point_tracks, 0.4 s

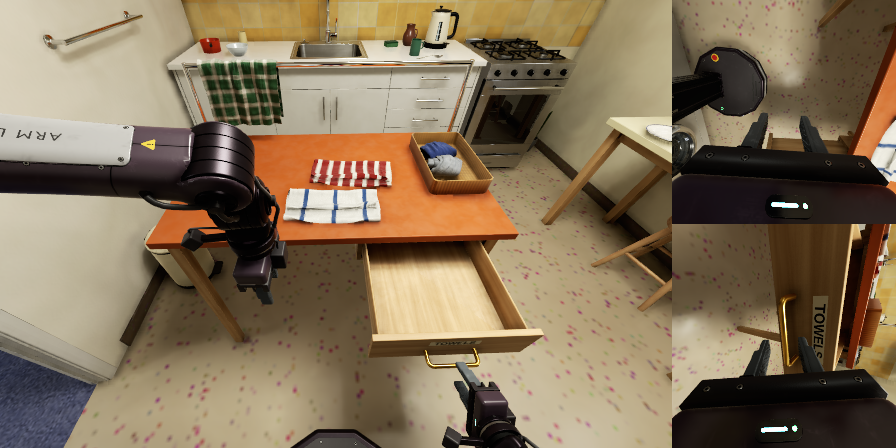R 280 341 585, -1 -20 98, -2 -98 -20, 40. L -126 117 499, 0 69 72, 0 -72 69, 45. Base. Head 0 46. Camera 1411, 0 -70 -72
0: (492.4, 428.1, 0.467)
1: (459.5, 387.7, 0.590)
2: (461.4, 364.5, 0.579)
10: (254.4, 244.3, 0.412)
11: (271.4, 269.9, 0.521)
12: (265.5, 300.4, 0.476)
base: (0.000, 0.000, 0.000)
head: (0.000, 0.800)

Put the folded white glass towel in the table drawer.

0: (500.1, 421.1, 0.462)
1: (465.3, 383.9, 0.585)
2: (466.8, 359.7, 0.575)
10: (254.9, 243.7, 0.413)
11: (271.7, 269.4, 0.522)
12: (265.8, 299.8, 0.477)
